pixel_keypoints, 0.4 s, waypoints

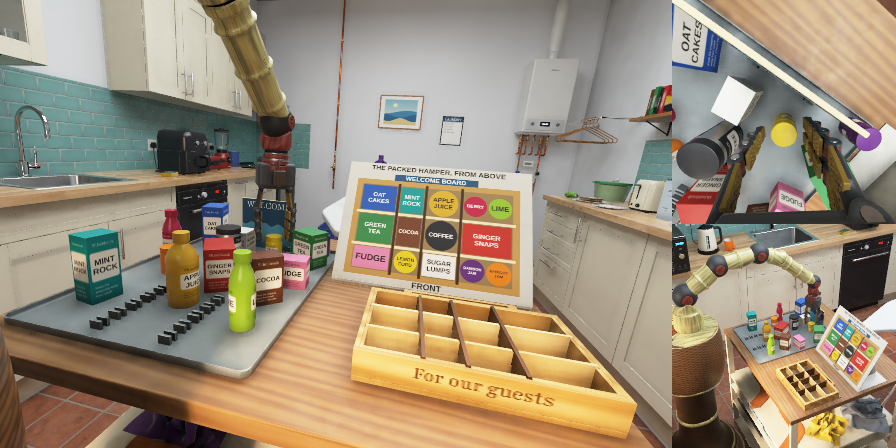R -161 24 829, -7 97 21, 92 -3 40, 61. Base. Camera 288, 7 -97 -22

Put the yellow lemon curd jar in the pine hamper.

R439444501427514508448513494 B500500500
